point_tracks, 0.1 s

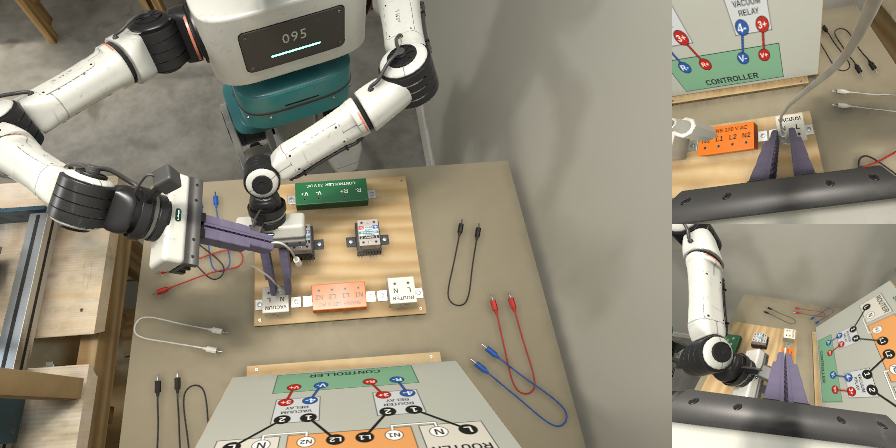R -115 31 676, 72 23 65, 8 91 -41, 2. L -114 131 884, 6 83 55, -100 7 -1, 19. Base. Camera 930, -2 -40 -91
0: (191.0, 225.2, 0.598)
1: (262.3, 236.1, 0.681)
2: (262.4, 248.9, 0.672)
10: (271.7, 239.5, 0.817)
11: (270.3, 287.1, 0.884)
12: (289.1, 285.7, 0.884)
base: (0.000, 0.000, 0.000)

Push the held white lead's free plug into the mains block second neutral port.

0: (191.1, 225.3, 0.598)
1: (262.3, 236.6, 0.681)
2: (262.4, 248.6, 0.672)
10: (271.4, 235.5, 0.812)
11: (270.0, 283.7, 0.878)
12: (288.9, 282.3, 0.879)
